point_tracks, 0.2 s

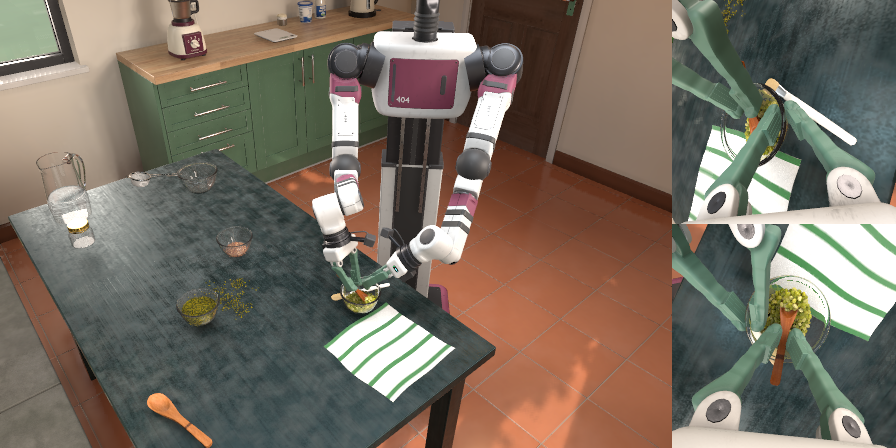R 44 150 1357, 31 88 36, -55 47 -69, 8. L 83 150 1391, -74 51 44, 34 -28 90, 3. Camera 963, -1 -82 -57
0: (337.7, 241.1, 1.315)
1: (355.3, 279.3, 1.367)
2: (349.5, 285.4, 1.348)
10: (403.9, 258.7, 1.338)
11: (368.4, 279.3, 1.402)
12: (365.8, 282.7, 1.381)

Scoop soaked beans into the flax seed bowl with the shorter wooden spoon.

0: (334.3, 240.4, 1.320)
1: (354.8, 278.8, 1.365)
2: (349.4, 284.3, 1.348)
10: (403.9, 258.5, 1.338)
11: (368.2, 279.4, 1.400)
12: (365.9, 282.3, 1.382)
